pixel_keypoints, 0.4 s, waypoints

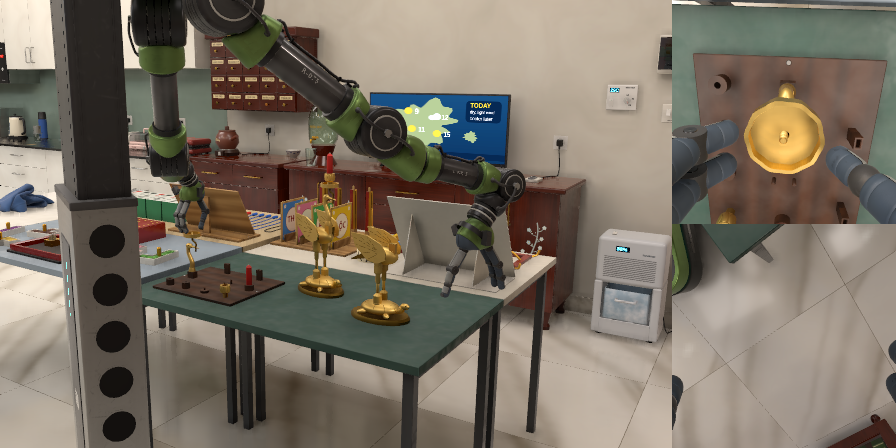R 303 138 1487, -1 98 21, 88 -9 46, 126, tips 0 -75 146, 12 74 147, -12 74 147. L -470 9 2198, -2 98 18, 59 -13 80, 56, tips 0 36 145, 12 -37 147, -12 -38 147. Base. Camera 1377, 1 -98 -21

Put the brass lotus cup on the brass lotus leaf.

R637512499608598500660585500 L369453465379507468361513462t500503501m500499500 B500500500
